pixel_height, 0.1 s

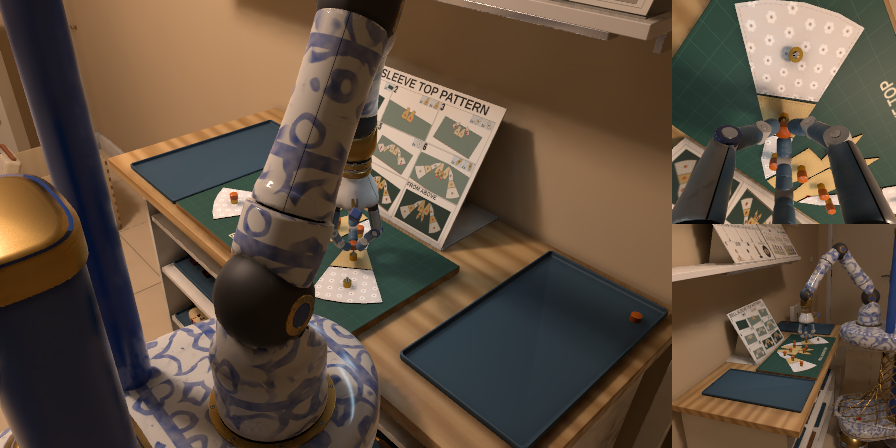R 34 633 899, 1 100 0, -87 1 50, 12, tips 0 -14 146, 12 7 145, -12 7 145. Base. Camera 693, 0 55 83, 100 0 0

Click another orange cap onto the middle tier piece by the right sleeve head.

R352242058500500500488t500514493i482490489m518490489 B500500500
